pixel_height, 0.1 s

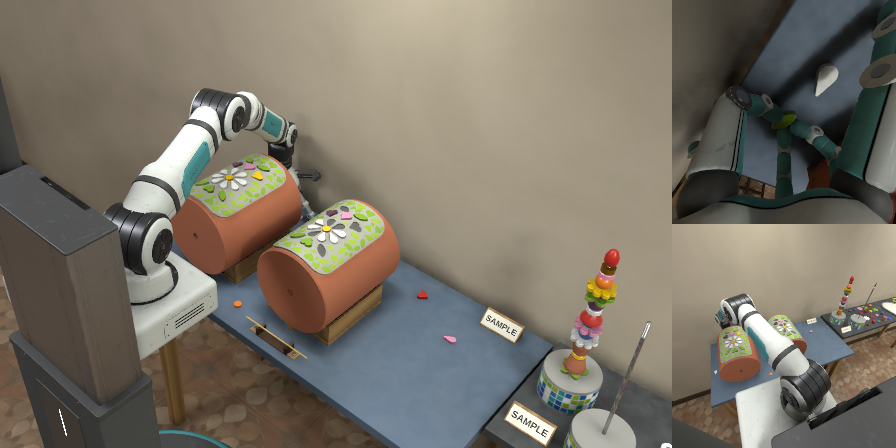R -103 1294 1746, 0 100 0, -81 0 -58, 15, tips 0 -15 133, 113 -37 129, 9 13 133, -9 13 133, -113 -37 129. Base. Camera 1298, 3 61 79, 100 -4 0

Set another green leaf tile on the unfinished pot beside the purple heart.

R280208004500500500485t500499500i500500501m499498500r500500499l500500500 B500500500
